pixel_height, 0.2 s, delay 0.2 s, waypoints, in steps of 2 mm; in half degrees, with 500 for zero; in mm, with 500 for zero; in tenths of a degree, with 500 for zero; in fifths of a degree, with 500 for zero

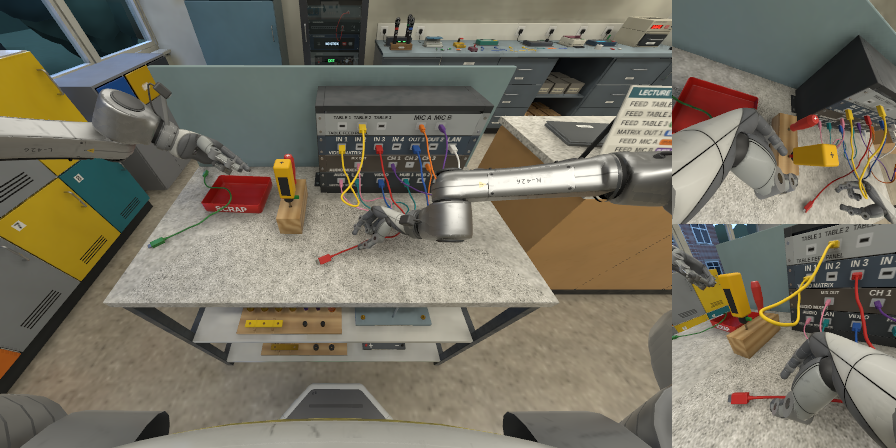R 62 475 374, -63 77 -13, -21 0 98, 20, tips 14 26 134, 17 76 135, 7 47 80, -11 43 71. L -241 329 489, 85 43 -31, 0 -59 -81, 17, tips 15 -27 134, 16 -75 135, 7 -46 80, -11 -43 71. Base. Head 0 48. Camera 1410, 0 75 67, 100 0 0

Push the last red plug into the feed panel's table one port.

R353241460500500500499t500501500i499500500m500499500r500500499 L240166541500499500501t500501500i500501500m500500500r500500500 B500500500 E500499
